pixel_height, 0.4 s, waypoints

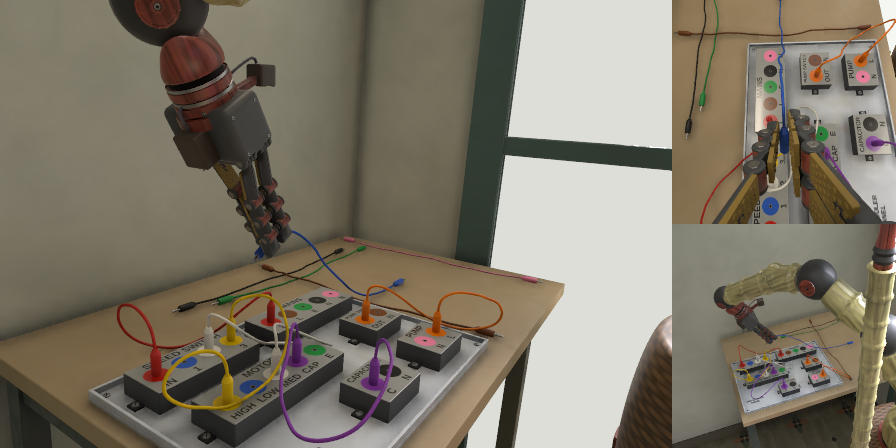R -75 145 575, 30 85 44, 83 0 -55, 9. Camera 316, 1 22 98, 100 -6 0

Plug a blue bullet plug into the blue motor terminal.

R263287131527498482491
